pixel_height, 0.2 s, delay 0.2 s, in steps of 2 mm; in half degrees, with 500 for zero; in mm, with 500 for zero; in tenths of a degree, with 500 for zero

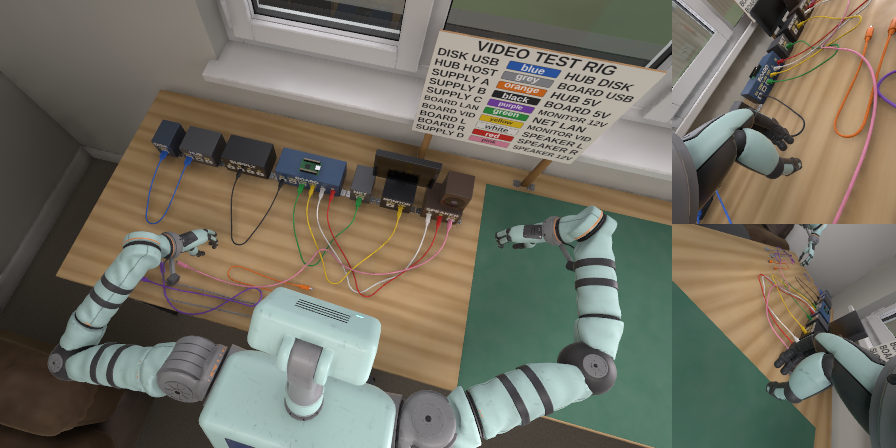R 432 928 321, 2 100 6, -97 0 26, 20, tips 13 23 104, 20 56 105, 6 56 106. L -354 963 324, 0 100 2, -70 1 -72, 20, tips 12 -23 105, 20 -56 106, 5 -56 105. Base. Camera 1792, -1 93 38, 100 1 0

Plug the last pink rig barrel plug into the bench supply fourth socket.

R509244432500500500501t500499500i500500500m500501500 L178254413499462500499t500500500m500500500 B500500500
